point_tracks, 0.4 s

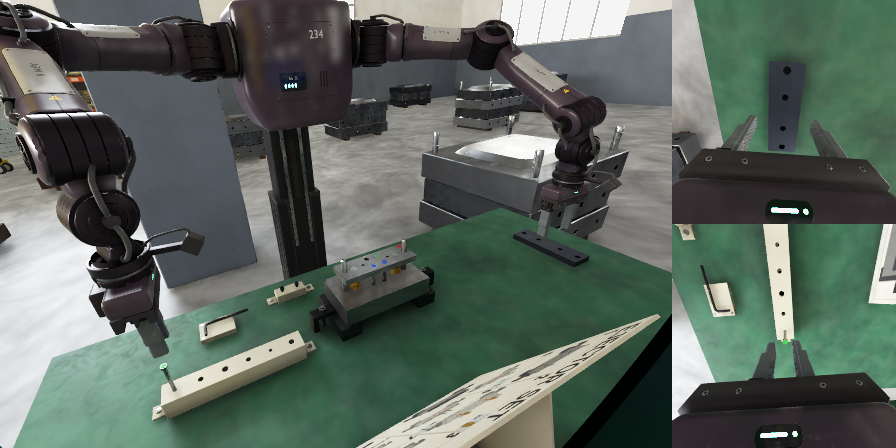R -262 172 454, 7 89 46, 44 38 -81, 24. L 575 9 807, 7 89 45, -92 24 -32, 78. Base. Camera 481, -7 -89 -45
0: (127.3, 273.3, 0.400)
1: (158.7, 329.2, 0.472)
2: (157.6, 349.7, 0.437)
10: (565.8, 183.3, 0.753)
11: (540.5, 231.1, 0.791)
12: (566.3, 222.2, 0.822)
base: (0.000, 0.000, 0.000)

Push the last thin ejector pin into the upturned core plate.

0: (120.6, 279.0, 0.398)
1: (152.8, 334.7, 0.470)
2: (151.3, 355.6, 0.434)
10: (565.9, 183.5, 0.753)
11: (540.5, 231.2, 0.792)
12: (566.2, 222.3, 0.823)
